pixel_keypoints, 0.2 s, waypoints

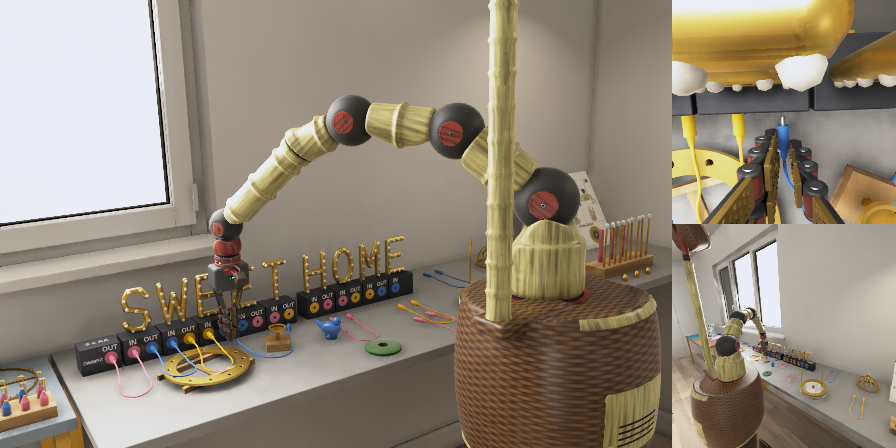R -265 270 1662, 1 96 27, 84 -15 52, 10. Base. Camera 671, -3 -97 -22

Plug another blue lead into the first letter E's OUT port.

R391589503390656504398654501 B500500500
